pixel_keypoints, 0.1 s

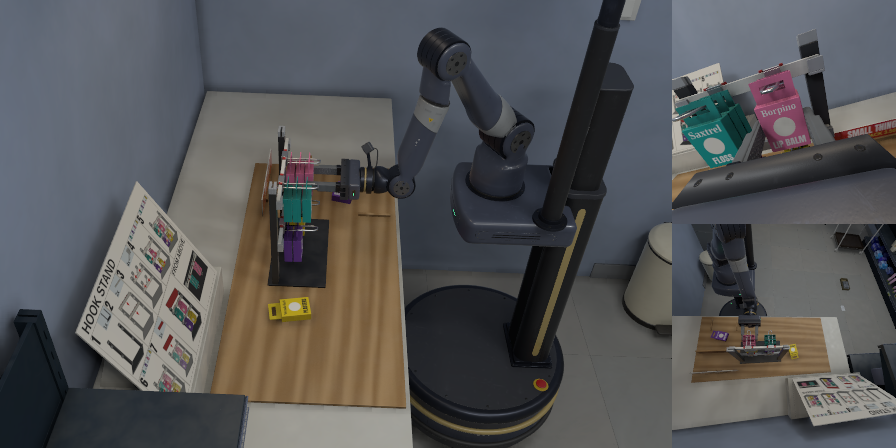R -62 -116 1769, -100 -4 0, 3 -65 76, 55. Base. Camera 1277, 3 -76 -65

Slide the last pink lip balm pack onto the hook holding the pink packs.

R522432500474445497475414502 B500500500
